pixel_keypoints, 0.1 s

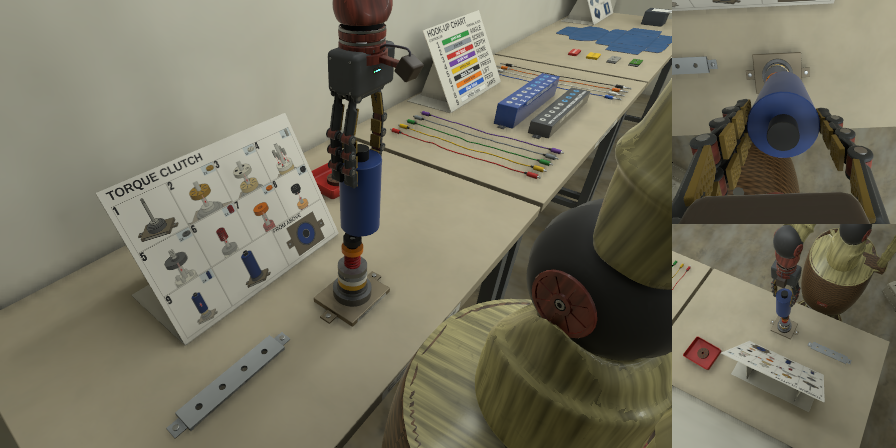R 39 -98 694, 2 80 60, 66 -47 59, 67. Base. Camera 638, -2 -80 -60

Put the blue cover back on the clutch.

R516309501500432503531405496 B500500500
